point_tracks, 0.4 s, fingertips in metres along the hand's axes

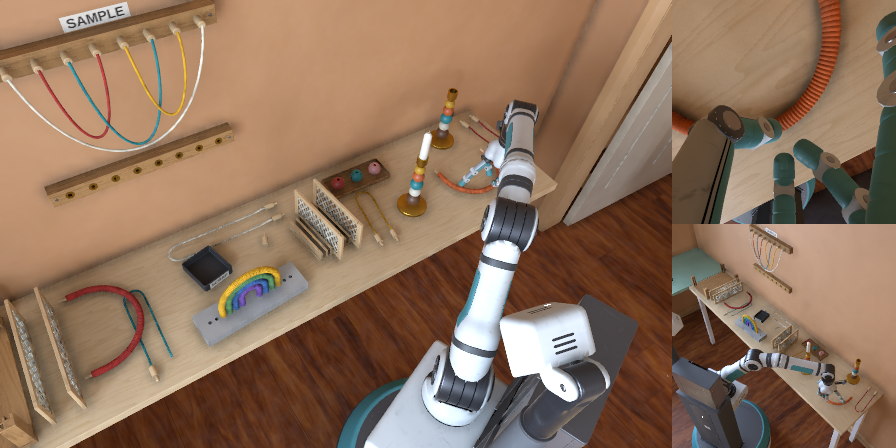R 469 -140 1571, -3 56 83, 56 70 -45, 17, tips 0 -16 144, 98 -31 141, 9 13 145, -10 14 145, -98 -32 141. Base. Camera 1178, 4 -62 -78
0: (504.8, 148.7, 1.471)
1: (488.4, 171.8, 1.579)
2: (497.1, 180.1, 1.562)
3 thumb: (0.000, -0.016, 0.144)
4 index: (0.098, -0.031, 0.141)
5 middle: (0.009, 0.013, 0.145)
6 ring: (-0.010, 0.014, 0.145)
7 little: (-0.098, -0.032, 0.141)
base: (0.000, 0.000, 0.000)

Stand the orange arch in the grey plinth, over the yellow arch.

0: (501.9, 155.5, 1.502)
1: (485.8, 180.0, 1.606)
2: (494.4, 187.7, 1.588)
3 thumb: (0.000, -0.018, 0.145)
4 index: (0.105, -0.034, 0.135)
5 middle: (0.010, 0.014, 0.146)
6 ring: (-0.011, 0.015, 0.146)
7 little: (-0.105, -0.034, 0.135)
